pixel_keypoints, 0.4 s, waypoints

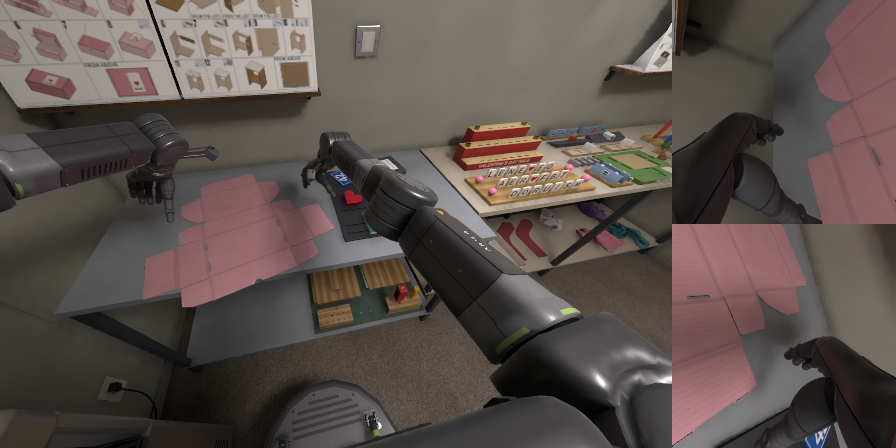R -61 -124 794, 18 58 80, -83 -35 44, 96, tips 15 -12 123, 21 106 124, 4 106 125, -13 107 122, -28 104 102. L -446 -39 576, -23 87 43, 73 44 -52, 96, tips 15 12 123, 21 -106 124, 4 -106 125, -13 -107 122, -28 -104 102. Base. Head -12 44. Camera 1380, 1 -68 -73

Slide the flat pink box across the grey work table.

R466426512488472509464457510t500500500i500500500m500500500r500500500l500500500 L328431555340508554325483541t500495501i500505501m500505500r500506500l500503502 B500500500
